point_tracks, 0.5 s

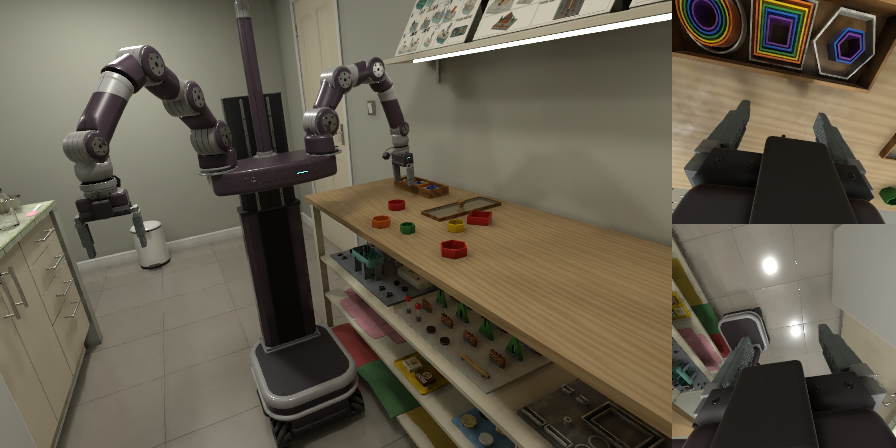R -494 50 865, 10 94 33, -91 22 -34, 94. L 297 -189 1666, 15 92 36, 41 28 -87, 92. Base. Camera 478, -10 -94 -33
0: (100.9, 194.3, 0.824)
1: (144.2, 239.4, 0.884)
2: (88.3, 251.4, 0.845)
10: (400.7, 152.6, 1.622)
11: (410.6, 182.1, 1.617)
12: (396.1, 177.5, 1.714)
base: (0.000, 0.000, 0.000)

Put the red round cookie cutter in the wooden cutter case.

0: (100.8, 194.4, 0.824)
1: (144.2, 239.5, 0.884)
2: (88.3, 251.5, 0.845)
10: (396.7, 158.1, 1.518)
11: (406.1, 189.9, 1.510)
12: (390.9, 184.7, 1.608)
